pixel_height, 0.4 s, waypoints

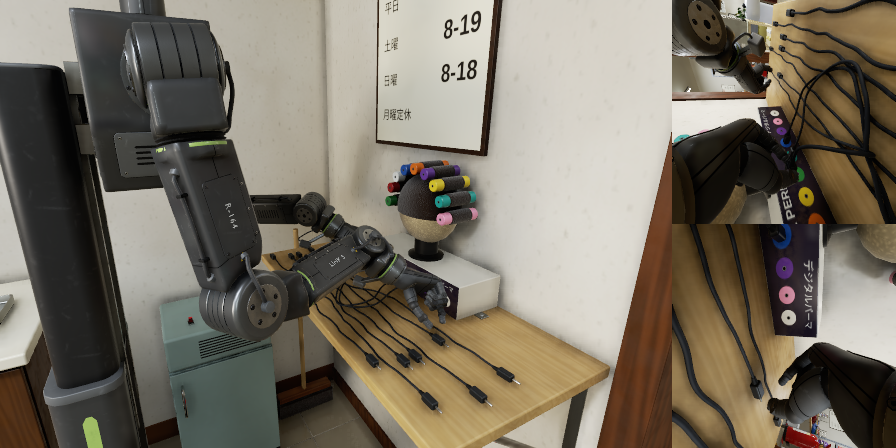R 188 400 647, 34 73 -59, 87 0 50, 10, tips 13 23 104, 13 55 105, 5 36 62, -9 34 55, -18 33 50. L 79 370 883, 55 73 42, -60 0 80, 2, tips 13 -28 105, 14 -49 106, 5 -38 53, -8 -35 47, -18 -35 43. Base. Camera 444, -1 29 96, 100 2 0

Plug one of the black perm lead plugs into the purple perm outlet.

R435319044500500500499t500499500i500500500m500500500r500500500l501500499 L381272040499520500498t502488497i501511496m500501501r500500500l500500500 B500500500
